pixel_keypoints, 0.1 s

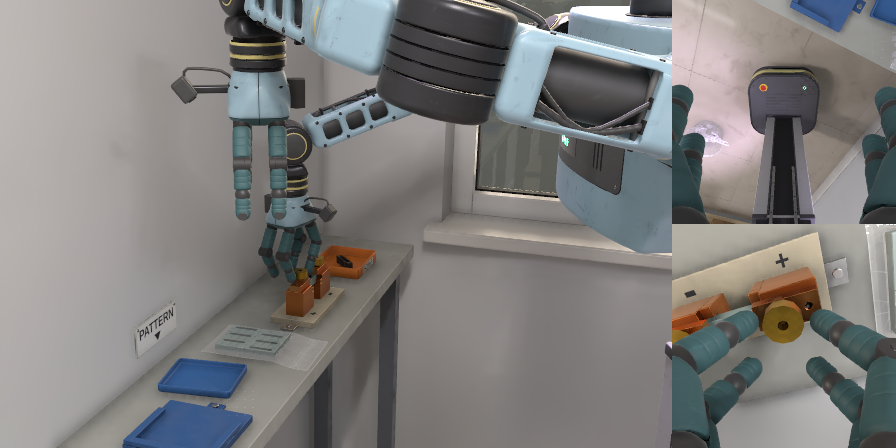R -76 75 1513, 0 95 30, -58 24 -78, 32, tips 18 -24 131, 19 25 131, -19 24 131, -19 -24 131. L -82 -37 967, 0 95 30, -8 -30 95, 112, tips 19 66 131, 19 -66 131, -19 -66 131, -19 66 131. Base. Camera 618, 1 -95 -30

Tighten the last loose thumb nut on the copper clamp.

R452467492452560493454575491t500500500i500500500m500500500r500501500 L422286500425426500425474500 B500500500
